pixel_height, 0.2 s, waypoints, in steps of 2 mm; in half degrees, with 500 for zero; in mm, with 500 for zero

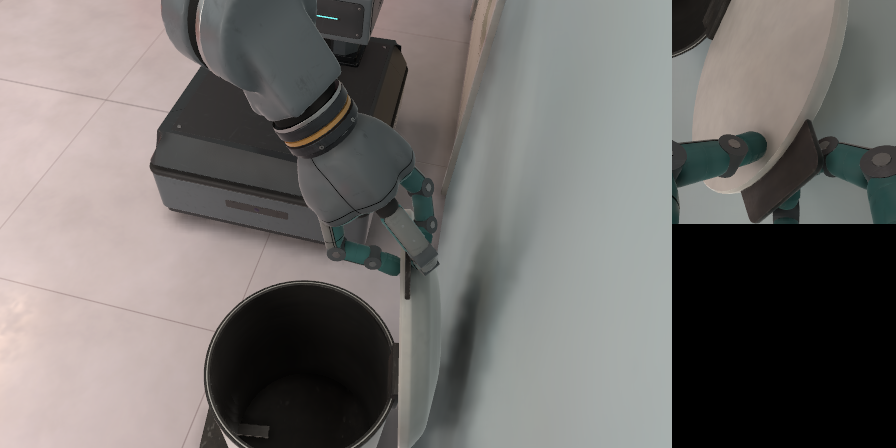R 87 387 269, 56 80 -20, 82 -57 1, 9, tips 0 -21 141, 6 6 136, -6 5 136. Camera 982, 3 78 62, 100 -4 0

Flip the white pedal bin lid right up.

R451258298499498500547t500483507i524512511m471515512
